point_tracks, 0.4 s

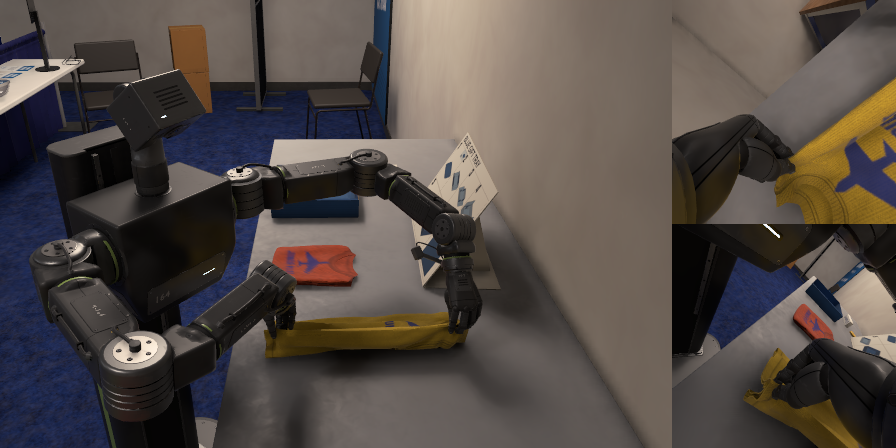R -128 218 1188, 0 89 46, -3 -46 89, 0, tips 11 33 105, 18 42 106, 2 42 105, -10 38 102, -23 40 92. L 242 213 1199, -1 89 46, -13 -46 88, 0, tips 11 -35 105, 18 -42 105, 5 -43 106, -11 -38 102, -23 -40 92. Base. Camera 808, 1 -89 -46
0: (268.9, 280.5, 1.133)
1: (271.8, 333.1, 1.179)
2: (272.5, 327.0, 1.197)
3: (0.011, 0.033, 0.105)
4: (0.018, 0.042, 0.106)
5: (0.002, 0.042, 0.105)
6: (-0.010, 0.038, 0.102)
7: (-0.023, 0.040, 0.092)
10: (459.1, 277.1, 1.143)
11: (451.2, 323.4, 1.208)
12: (454.2, 329.4, 1.190)
13: (0.011, -0.035, 0.105)
14: (0.018, -0.042, 0.105)
15: (0.005, -0.043, 0.106)
16: (-0.011, -0.038, 0.102)
17: (-0.023, -0.040, 0.092)
base: (0.000, 0.000, 0.000)

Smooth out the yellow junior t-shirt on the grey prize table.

0: (268.6, 295.9, 1.124)
1: (271.6, 348.4, 1.170)
2: (272.2, 341.9, 1.188)
3: (0.018, 0.071, 0.080)
4: (0.015, 0.020, 0.093)
5: (0.005, 0.031, 0.099)
10: (460.6, 292.3, 1.133)
11: (452.7, 338.2, 1.198)
12: (455.8, 344.5, 1.180)
13: (0.019, -0.073, 0.080)
14: (0.015, -0.018, 0.092)
15: (0.004, -0.031, 0.099)
